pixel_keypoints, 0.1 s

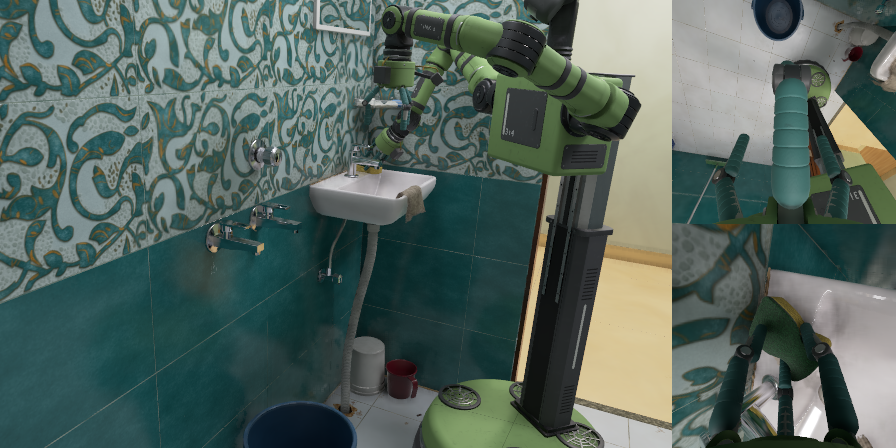R 120 -215 1938, -53 57 63, 84 28 46, 45. L 129 -224 1251, -4 95 30, -33 -29 90, 102. Camera 1290, 4 -95 -30

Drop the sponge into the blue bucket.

R553376499527406499539413497 L558274501544349501566359501
